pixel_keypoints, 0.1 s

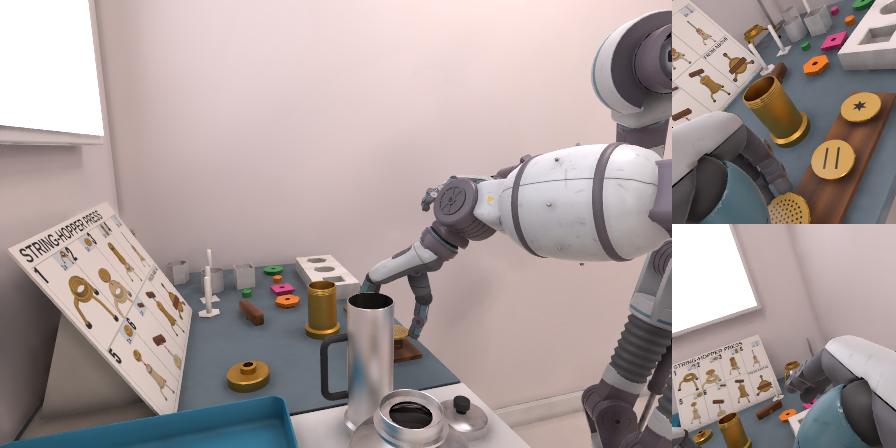R 299 -32 1003, -44 66 -61, -90 -35 27, 119, tips 21 -14 152, 30 130 154, 6 130 155. L 108 187 736, 1 98 19, 96 4 -28, 47, tips 21 -24 153, 30 -92 155, 6 -91 154. Base. Camera 1192, -1 -98 -19

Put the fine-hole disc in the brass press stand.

R630437500646494500592465500t500500500i500500500m500500500 L558509489572608492543604486t501491499i500506499m500503499 B500500500
